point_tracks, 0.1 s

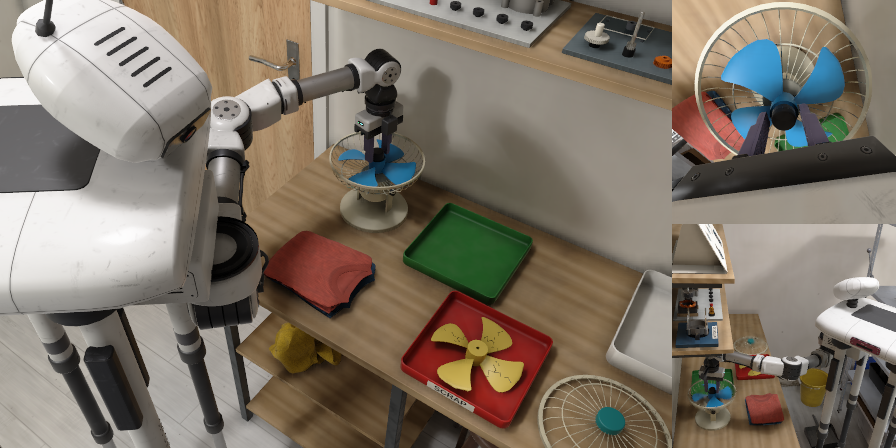R 99 -171 1457, 0 73 69, 77 -44 47, 42. Base. Camera 1059, 0 -73 -69
0: (378.7, 108.4, 1.375)
1: (366.7, 156.5, 1.442)
2: (385.8, 146.4, 1.472)
base: (0.000, 0.000, 0.000)

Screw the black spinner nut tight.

0: (378.6, 108.3, 1.375)
1: (367.1, 156.8, 1.441)
2: (385.2, 146.1, 1.473)
